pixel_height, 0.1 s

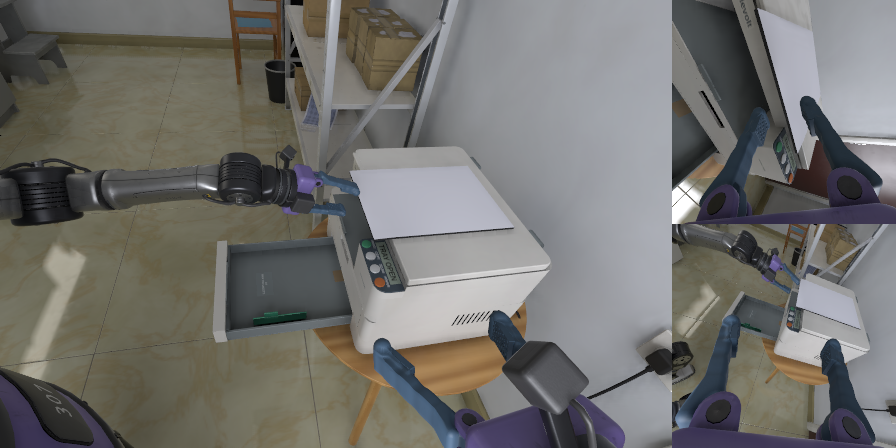R 124 280 140, -22 43 88, 96 -4 26, 100. L 59 446 520, 88 38 29, 37 -93 7, 41. Camera 745, 7 70 71, 100 -10 0

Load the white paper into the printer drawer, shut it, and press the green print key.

R445343466 L357199290501500496500
